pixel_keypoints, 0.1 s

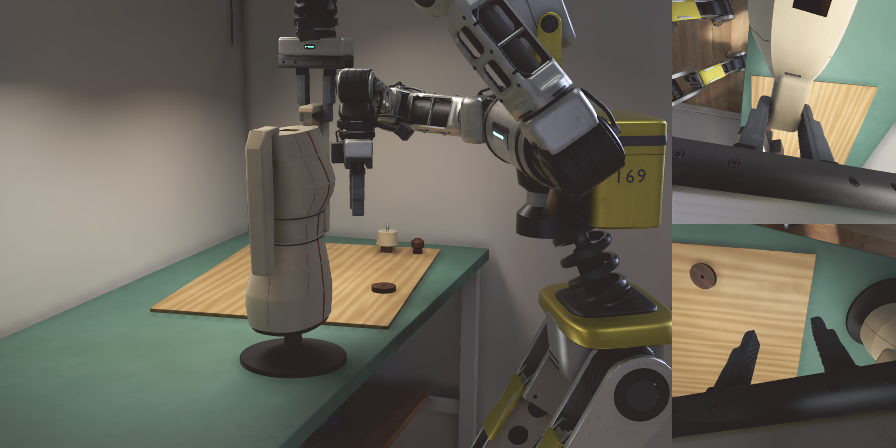R 37 -33 1719, 0 98 20, 4 20 -98, 56. L -32 -176 1558, 0 98 20, -92 -8 37, 29. Base. Camera 524, 0 -98 -20

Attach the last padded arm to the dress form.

R520370500 L478223500468336499490338501 B500500500
